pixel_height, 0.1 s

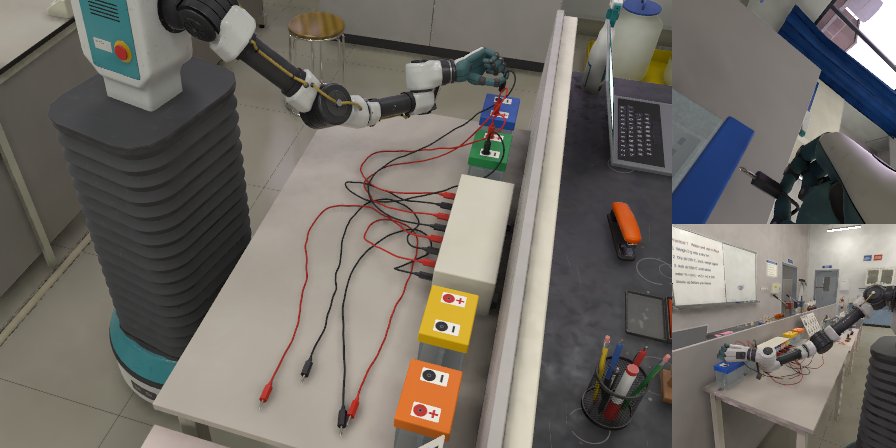R 437 838 1467, 85 -1 -52, 52 -10 85, 0, tips 18 36 106, 19 54 109, 6 44 67, -10 41 60, -22 40 55. Base. Camera 1019, 0 67 74, 100 0 0

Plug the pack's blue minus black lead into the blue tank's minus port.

R507079175496500497501t500503499i500497498m500500500r500500500l500500500 B500500500
